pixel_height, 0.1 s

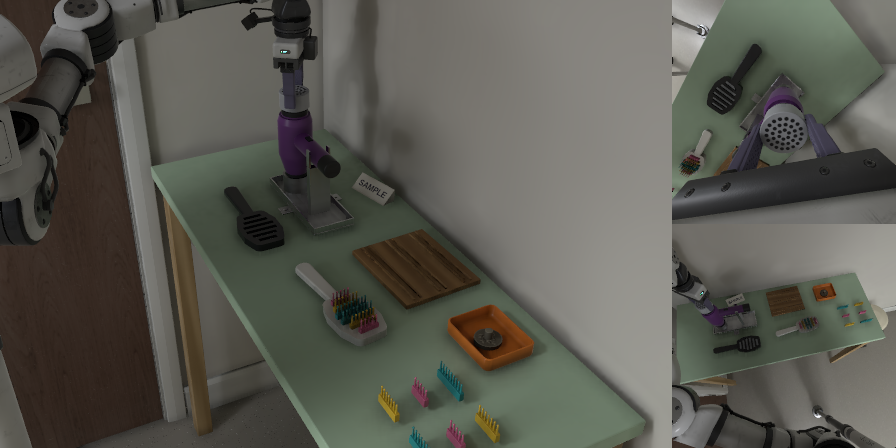R -80 621 1421, 0 100 0, 17 0 99, 57. Base. Camera 829, 0 54 84, 100 0 0

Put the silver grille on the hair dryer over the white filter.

R293096204500500500490 B500500500
